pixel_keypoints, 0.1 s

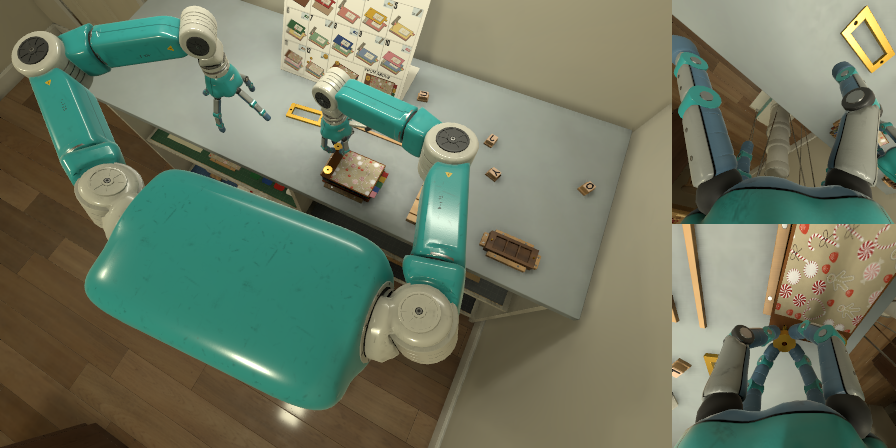R 6 -217 911, 7 35 93, -84 52 -14, 18, tips 0 -15 123, 16 0 122, 0 16 123, -16 0 123. L -253 -298 836, 7 34 94, 46 -84 28, 124, tips 0 69 123, 94 0 110, 0 -69 123, -96 0 108. Base. Camera 845, -6 -34 -94

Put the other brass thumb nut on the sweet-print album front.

R500342502506381500500387503t500509496i489500495m499486493r514500493 L382271500415297499386355501t500500500i502500498m500500500r500500500 B500500500
